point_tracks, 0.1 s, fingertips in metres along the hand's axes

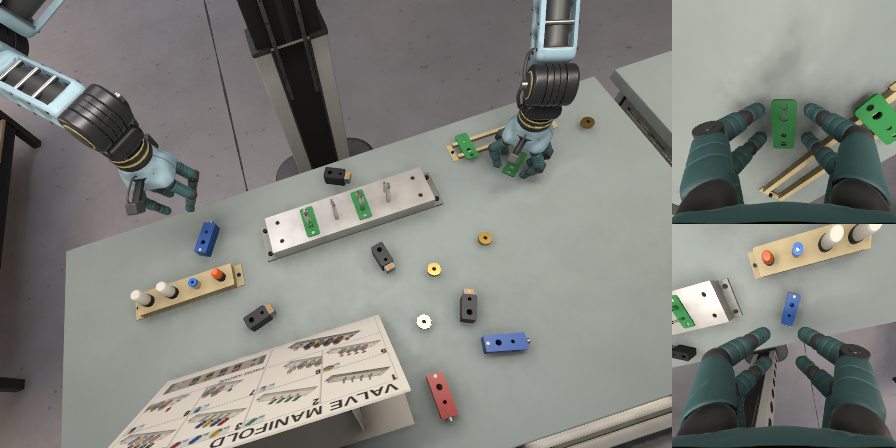R -289 -46 727, 13 43 89, -99 12 9, 28, tips 18 -22 131, 19 22 131, -19 21 131, -19 -22 131. L 380 -132 843, 14 43 89, -82 -45 35, 40, tips 19 28 131, 19 -28 131, -19 -28 131, -19 28 131. Base. Camera 763, -14 -43 -89
0: (139.7, 160.8, 0.620)
1: (189.6, 196.5, 0.725)
2: (164.8, 199.8, 0.729)
3 thumb: (0.018, -0.022, 0.131)
4 index: (0.019, 0.022, 0.131)
5 middle: (-0.019, 0.021, 0.131)
6 ring: (-0.019, -0.022, 0.131)
10: (530.7, 124.1, 0.735)
11: (500.2, 155.2, 0.853)
12: (527.6, 166.4, 0.832)
13 thumb: (0.019, 0.028, 0.131)
14 index: (0.019, -0.028, 0.131)
15 middle: (-0.019, -0.028, 0.131)
16 ring: (-0.019, 0.028, 0.131)
base: (0.000, 0.000, 0.000)

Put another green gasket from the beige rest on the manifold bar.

0: (139.4, 160.6, 0.620)
1: (189.3, 196.4, 0.725)
2: (164.6, 199.6, 0.729)
3 thumb: (0.018, -0.021, 0.131)
5 middle: (-0.019, 0.022, 0.131)
10: (530.6, 124.0, 0.735)
11: (500.7, 155.3, 0.852)
12: (526.9, 166.0, 0.833)
13 thumb: (0.019, 0.025, 0.131)
14 index: (0.019, -0.025, 0.131)
15 middle: (-0.019, -0.024, 0.131)
16 ring: (-0.019, 0.025, 0.131)
